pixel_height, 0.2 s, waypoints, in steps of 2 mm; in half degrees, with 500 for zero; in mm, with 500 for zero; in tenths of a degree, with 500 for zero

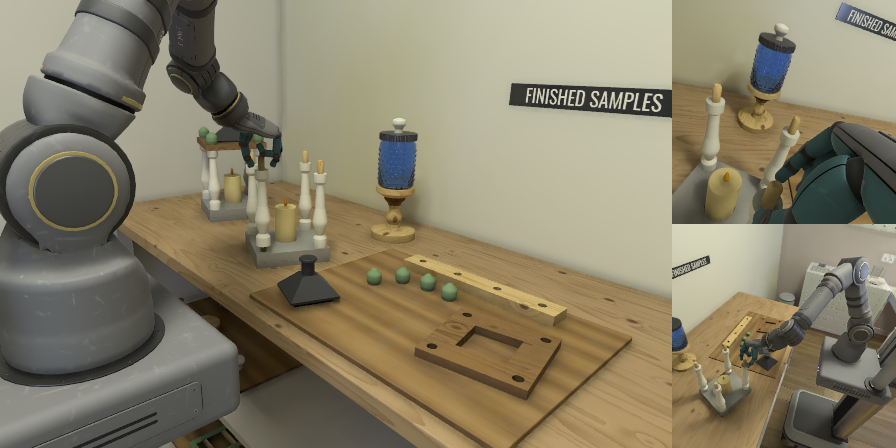R -134 171 918, -8 90 42, 98 0 19, 16, tips 12 19 104, 13 60 105, 6 36 60. Base. Camera 1199, 1 30 95, 100 -2 0

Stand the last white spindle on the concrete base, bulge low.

R261161514500500500498t501503500i500496500m500501502 B500500500
